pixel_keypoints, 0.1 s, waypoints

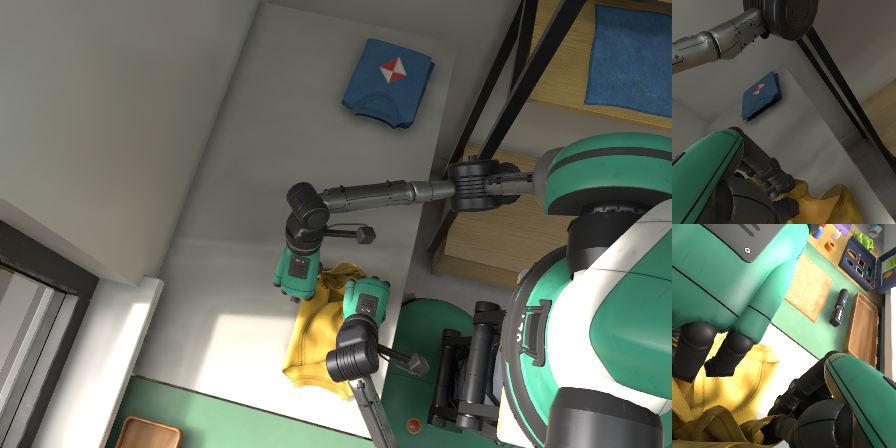R -49 113 1049, 4 20 98, -25 95 -18, 0, tips 14 46 123, 21 53 126, 2 52 125, -13 47 122, -28 49 110. L 73 148 1036, 4 19 98, -25 95 -17, 0, tips 15 -41 123, 22 -51 126, 6 -50 125, -13 -47 121, -28 -49 109. Base. Camera 1199, 0 -33 -94

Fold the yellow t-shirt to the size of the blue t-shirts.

R460612500470606500467621501t507540473i497472485m503488494r500501500l500500500 L534645499532650500534634499t507459473i496528485m499513493r500499500l500500500 B500500500
